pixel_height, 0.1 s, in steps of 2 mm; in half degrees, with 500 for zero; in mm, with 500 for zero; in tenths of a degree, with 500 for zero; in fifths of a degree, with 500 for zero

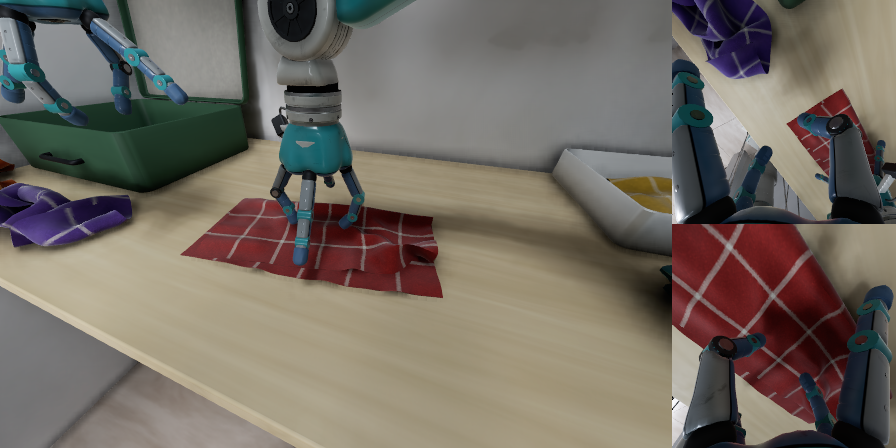R -24 180 280, 0 100 -1, 99 0 -15, 56, tips 0 -35 123, 95 0 110, 0 35 123, -92 0 112. L -265 44 297, 0 100 1, 7 -1 100, 44, tips 0 29 123, 96 0 108, 0 -28 123, -96 0 108. Base. Head 4 34. Camera 1014, 0 56 83, 100 0 0

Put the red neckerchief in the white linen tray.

R318227409501503500499t500500500i502500498m500500500r496500496 L100107485500500500501i500500500m500500500r500500500 E500499
